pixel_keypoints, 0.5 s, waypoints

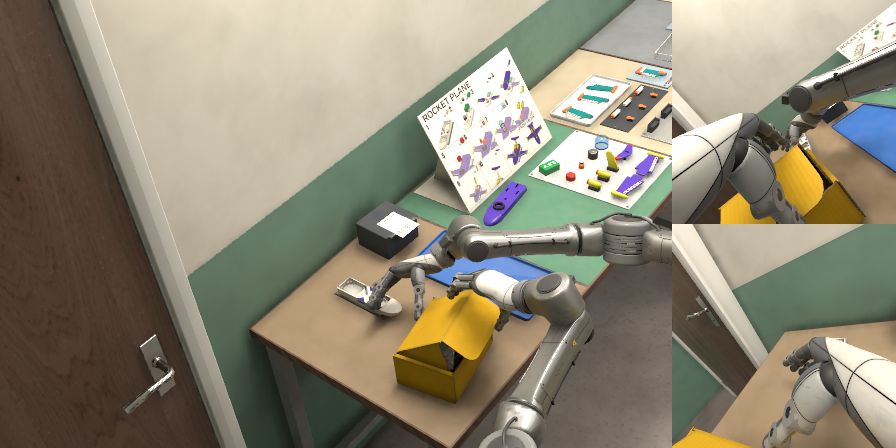R 136 192 1886, -30 94 -17, -83 -17 52, 100, tips 10 -4 135, 25 112 135, 7 112 135, -11 112 132. L 300 170 1746, -21 54 81, 73 64 -24, 97, tips 9 8 133, 25 -105 136, 6 -105 135, -11 -106 131. Base. Camera 2218, -15 -77 -62

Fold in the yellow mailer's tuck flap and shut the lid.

R574551500584635499535616501t499488496i500501500m500500500r500500500 L646575513643639515609595511t502487502i500500500m500500500r500500500 B500500500
